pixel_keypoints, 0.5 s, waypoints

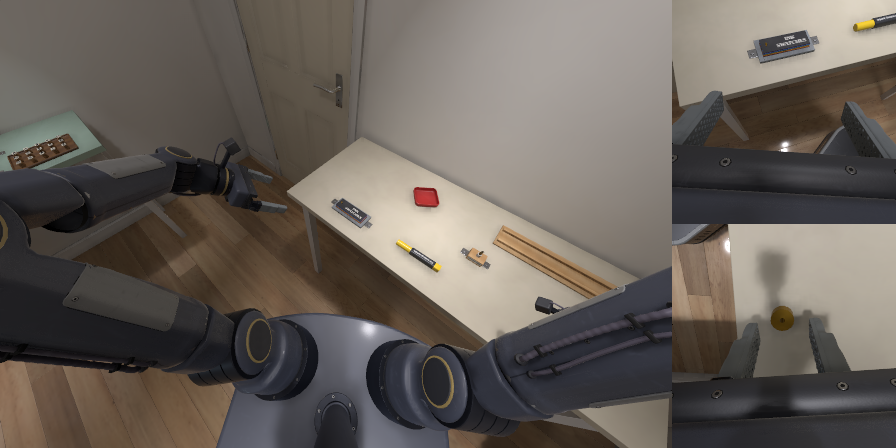R 503 296 560, -1 56 83, 55 -69 47, 45. L -167 -82 601, 66 10 74, 46 73 -51, 110. Base. Camera 683, 0 -56 -83

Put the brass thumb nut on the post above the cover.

R739668520695696517698661516 L392437501 B500500500
